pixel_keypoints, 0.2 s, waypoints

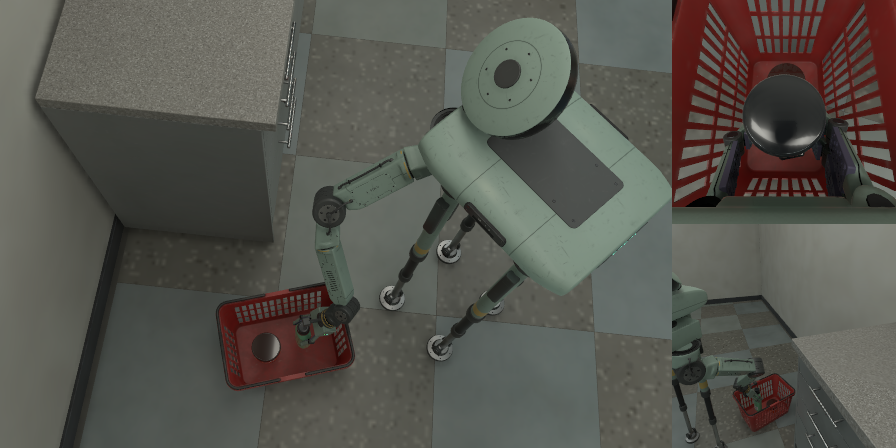R -111 364 2158, -58 41 70, -21 -91 35, 59. Camera 2357, 5 -37 -93

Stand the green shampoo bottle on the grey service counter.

R486642489468671491464644488
